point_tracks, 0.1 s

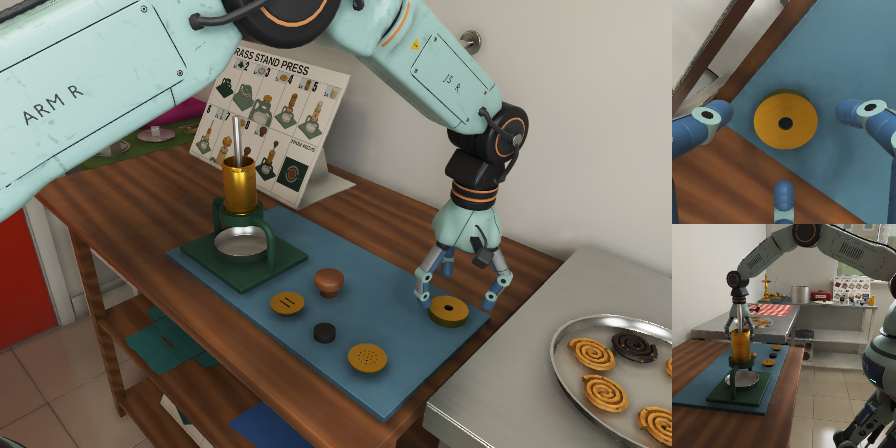R 176 98 746, -5 87 50, -86 -29 42, 86, tips 0 -51 147, 45 26 147, -44 25 146. Base. Camera 1312, 4 -87 -50
0: (467.1, 218.4, 0.686)
1: (487.6, 300.7, 0.724)
2: (419.7, 276.2, 0.769)
3: (0.000, -0.051, 0.147)
4: (0.045, 0.026, 0.147)
5: (-0.044, 0.025, 0.146)
base: (0.000, 0.000, 0.000)

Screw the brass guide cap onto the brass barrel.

0: (465.5, 224.8, 0.692)
1: (483.5, 305.3, 0.731)
2: (421.0, 282.4, 0.773)
3: (0.000, -0.046, 0.147)
4: (0.041, 0.024, 0.147)
5: (-0.040, 0.023, 0.146)
